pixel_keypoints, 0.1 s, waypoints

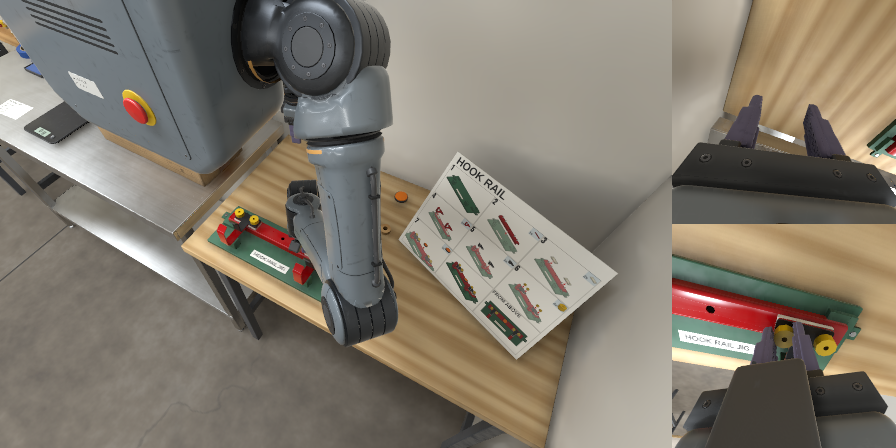R -68 60 1010, 1 59 81, 100 6 -5, 23. L -115 -286 1188, 0 59 81, -26 78 -57, 52. Base. Camera 917, -1 -59 -81

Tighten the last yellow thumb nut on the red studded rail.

R471492500470531500478533500 L459315500459374500466352500 B499501500
